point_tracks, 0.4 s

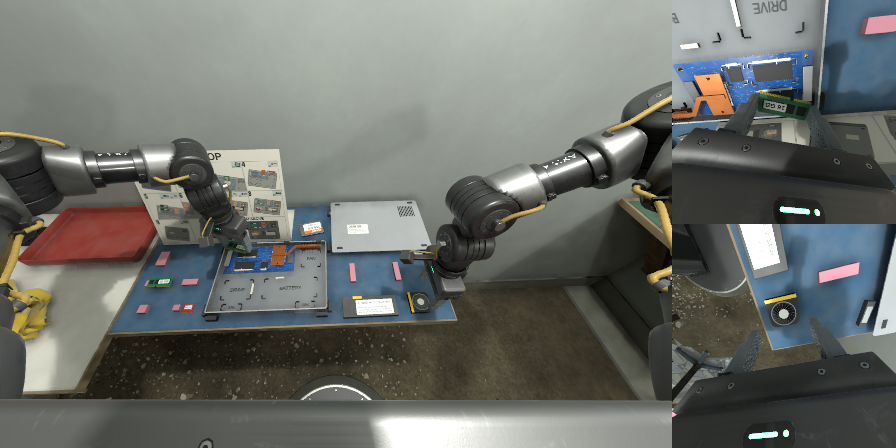R 232 165 585, 0 63 77, -5 -77 63, 68. L -293 62 690, 0 64 77, -96 -21 18, 67. Base. Head 0 50. Camera 644, 0 -64 -77
0: (445.1, 265.1, 0.492)
1: (433.2, 306.4, 0.557)
2: (422.6, 272.8, 0.613)
10: (220.5, 217.3, 0.598)
11: (223.0, 240.8, 0.698)
12: (249.0, 247.4, 0.682)
base: (0.000, 0.000, 0.000)
head: (0.002, 0.877)

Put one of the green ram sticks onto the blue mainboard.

0: (445.2, 265.2, 0.492)
1: (433.3, 306.6, 0.557)
2: (422.7, 272.9, 0.613)
10: (229.8, 220.9, 0.621)
11: (230.2, 246.4, 0.713)
12: (256.9, 245.8, 0.714)
